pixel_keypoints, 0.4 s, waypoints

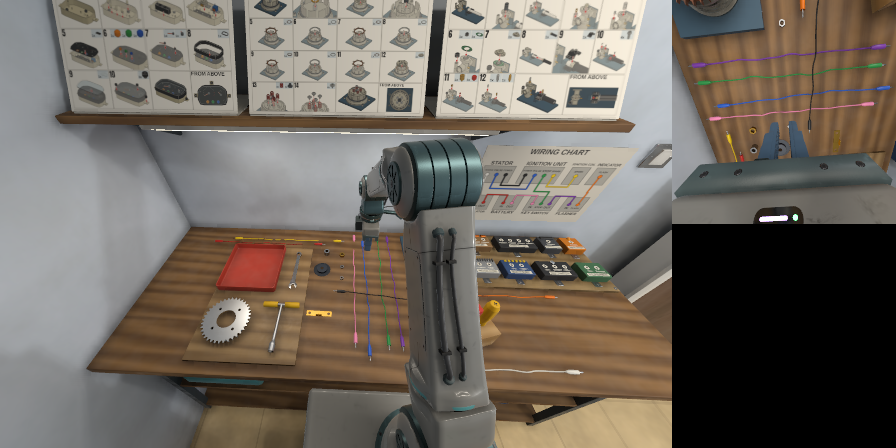R 105 70 805, 0 75 66, -6 65 -75, 14. Base. Head 2 41. Camera 760, 0 -75 -66

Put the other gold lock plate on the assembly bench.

R573452564566489557567499559 B500500500
